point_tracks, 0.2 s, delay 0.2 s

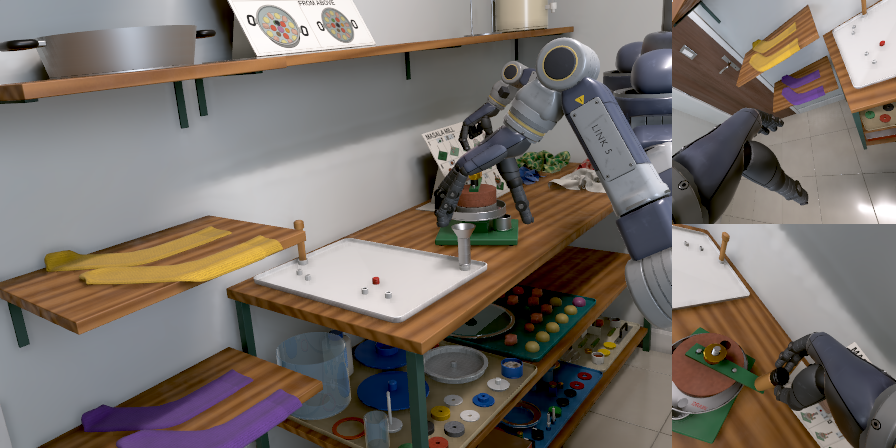R 420 -223 1847, 9 96 27, -95 0 32, 23, tips 10 28 124, 25 65 125, 6 68 125, -10 43 56, -22 42 51. L 221 -12 917, 10 96 27, 93 1 -36, 96, tips 15 12 123, 21 -106 124, 4 -106 125, -13 -107 122, -28 -104 102. Base. Camera 567, -9 -96 -27
0: (474.9, 107.4, 1.815)
1: (483.5, 147.9, 1.840)
2: (468.6, 148.4, 1.854)
3: (0.010, 0.028, 0.124)
4: (0.025, 0.065, 0.125)
5: (0.006, 0.068, 0.125)
6: (-0.010, 0.043, 0.056)
7: (-0.022, 0.042, 0.051)
10: (481.8, 134.3, 0.885)
11: (525.4, 215.2, 0.896)
12: (445.4, 215.0, 0.938)
13: (0.015, 0.012, 0.123)
14: (0.021, -0.106, 0.124)
15: (0.004, -0.106, 0.125)
16: (-0.013, -0.107, 0.122)
17: (-0.028, -0.104, 0.102)
base: (0.000, 0.000, 0.000)

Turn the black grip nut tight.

0: (474.9, 107.4, 1.816)
1: (482.9, 147.8, 1.842)
2: (469.2, 148.3, 1.855)
3: (0.015, 0.032, 0.124)
4: (0.023, 0.068, 0.125)
5: (0.006, 0.064, 0.125)
6: (-0.010, 0.040, 0.066)
7: (-0.021, 0.039, 0.060)
10: (481.9, 134.1, 0.885)
11: (525.5, 215.0, 0.897)
12: (445.5, 214.8, 0.938)
